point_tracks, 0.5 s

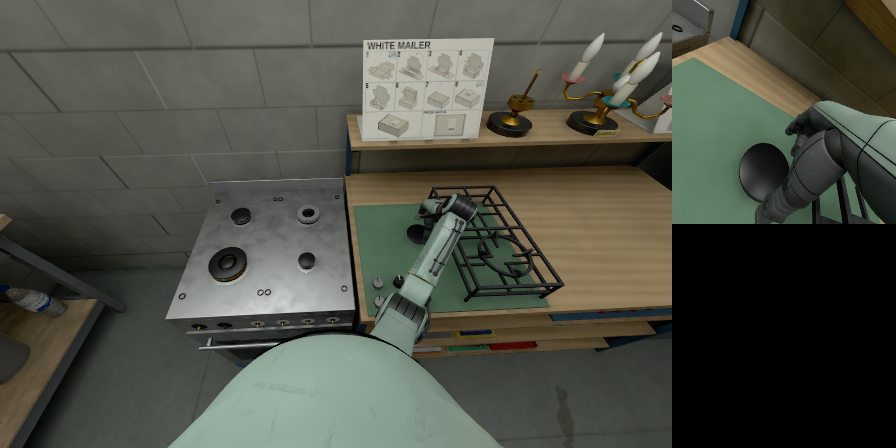R 338 8 920, 0 63 77, 12 -77 63, 81, tips 20 -10 148, 25 125 149, 5 55 110, -13 48 80. Base. Head -1 50. Camera 1641, 0 -64 -77
0: (432.5, 203.3, 0.827)
1: (424.3, 235.6, 0.889)
2: (421.4, 215.3, 0.952)
3: (0.020, -0.010, 0.148)
4: (0.025, 0.125, 0.149)
5: (0.005, 0.055, 0.110)
6: (-0.013, 0.048, 0.080)
base: (0.000, 0.000, 0.000)
head: (-0.019, 0.874)

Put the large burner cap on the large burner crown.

0: (432.5, 203.3, 0.827)
1: (424.8, 239.3, 0.878)
2: (421.0, 212.1, 0.963)
3: (0.020, -0.013, 0.147)
4: (0.030, 0.125, 0.149)
5: (0.008, 0.125, 0.150)
